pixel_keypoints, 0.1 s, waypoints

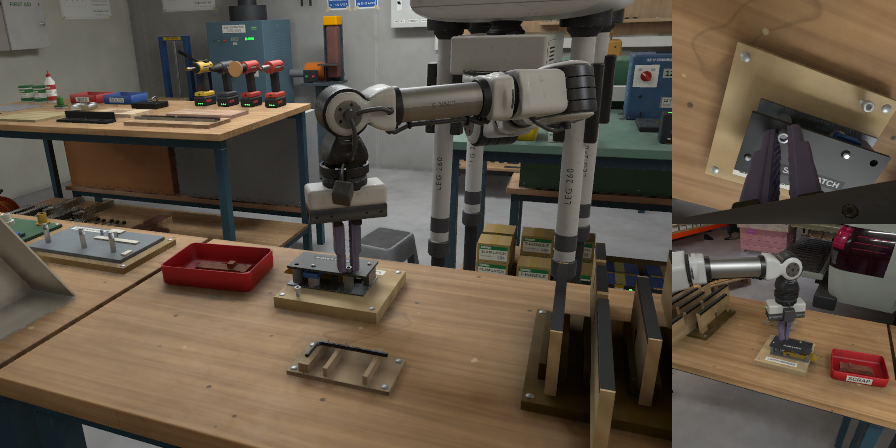R 18 57 859, 4 94 34, -98 10 -16, 9. Base. Camera 404, -4 -94 -33

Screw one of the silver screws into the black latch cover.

R508440498517559487504554508 B500500500
